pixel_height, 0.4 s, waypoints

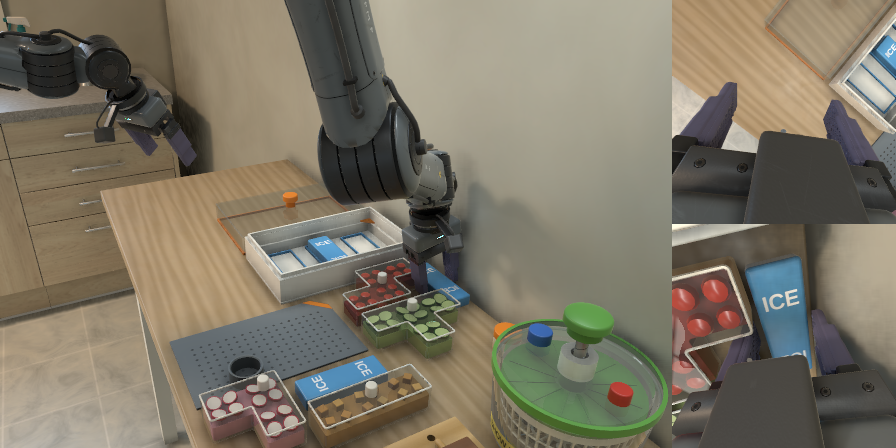R 187 552 878, 18 98 8, 87 -19 46, 57. L -315 350 1008, 27 87 42, 84 0 -54, 94. Base. Camera 575, 0 45 90, 100 0 0

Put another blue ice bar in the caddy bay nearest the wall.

R436279023500500500461 L167150225 B500500500
